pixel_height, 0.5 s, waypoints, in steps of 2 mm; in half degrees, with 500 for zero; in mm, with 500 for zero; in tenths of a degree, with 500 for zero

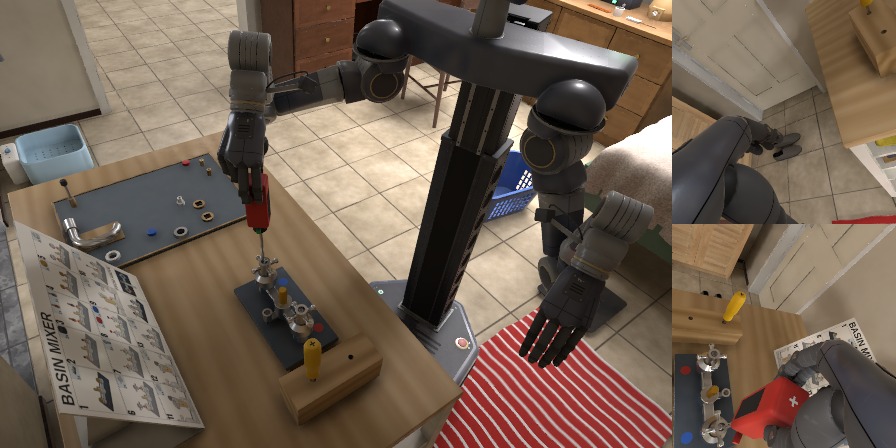R -125 534 640, 0 100 0, -6 0 -100, 35, tips 13 21 124, 25 71 125, 6 72 125, -10 43 56, -22 42 51. L 392 677 442, 0 100 0, 62 0 78, 96, tips 15 12 123, 21 -106 124, 4 -106 125, -13 -107 122, -28 -104 102. Base. Camera 1693, 3 70 72, 100 -4 0

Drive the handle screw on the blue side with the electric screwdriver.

R256191576500499500485t506541484i496479494m500479491r500499500l500500500 L539330508500500499500 B500500500
